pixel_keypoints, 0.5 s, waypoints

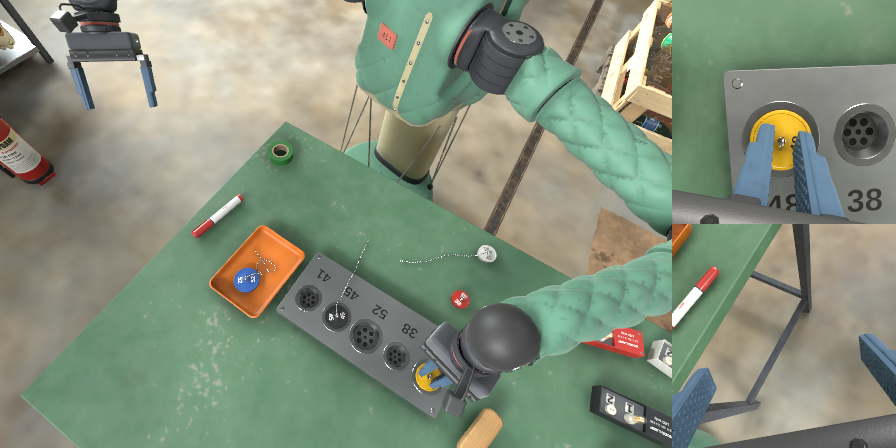R -430 -244 694, 2 90 43, -99 7 -11, 110. L 171 273 627, -25 59 77, -67 -68 30, 16. Camera 1590, 7 -45 -89

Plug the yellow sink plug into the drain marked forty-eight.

R267215497319315500251318500 L643679429595700440611725440
